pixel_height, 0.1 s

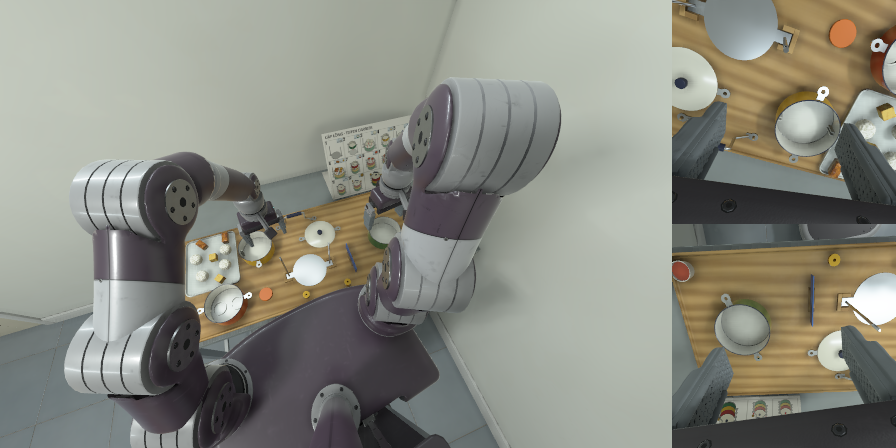R 135 544 362, 0 100 0, -89 0 -45, 94. L -214 625 351, 0 100 0, -89 0 -45, 94. Base. Camera 884, 0 85 53, 100 0 0

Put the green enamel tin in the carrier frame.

R383216340 L266234259 B521460467
